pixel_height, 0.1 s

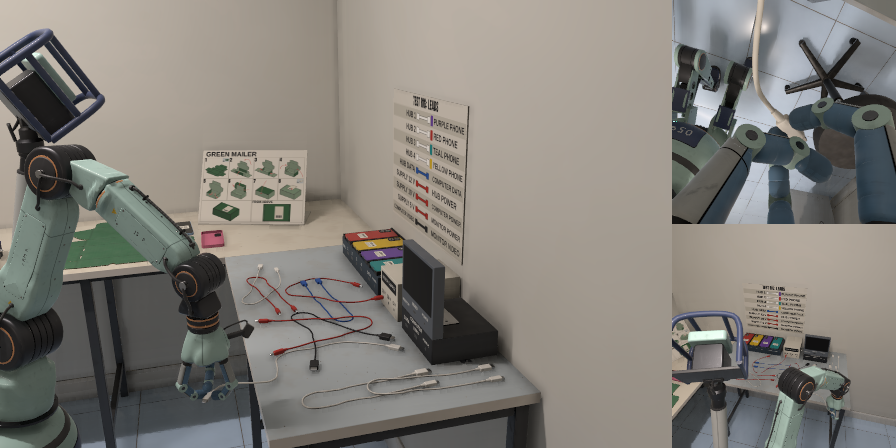R -260 672 1040, 0 100 0, 8 0 -100, 21, tips 0 28 103, 11 7 133, -13 1 133. Base. Camera 710, -1 30 95, 100 2 0

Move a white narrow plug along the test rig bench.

R210395038500500500485t500500499i489495493m511502494 B449500500
